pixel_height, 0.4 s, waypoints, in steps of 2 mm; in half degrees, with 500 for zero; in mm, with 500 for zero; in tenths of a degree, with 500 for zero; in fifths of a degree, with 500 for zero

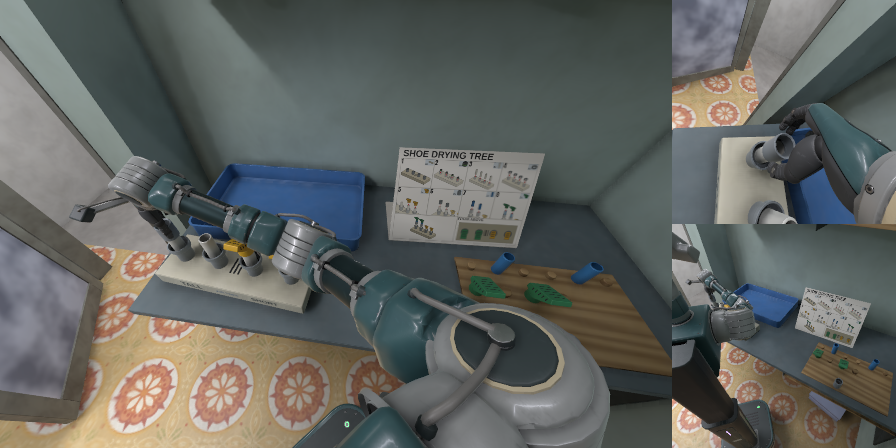R -446 473 412, -3 100 -1, -71 -1 70, 55, tips 15 12 124, 24 82 125, 6 82 125, -10 41 65, -22 39 59. Base. Head -37 48. Camera 1475, 0 75 67, 100 0 0

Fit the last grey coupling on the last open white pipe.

R169211527500500500501t500500500i500500500m500500500r500499501l500500500 B500500500
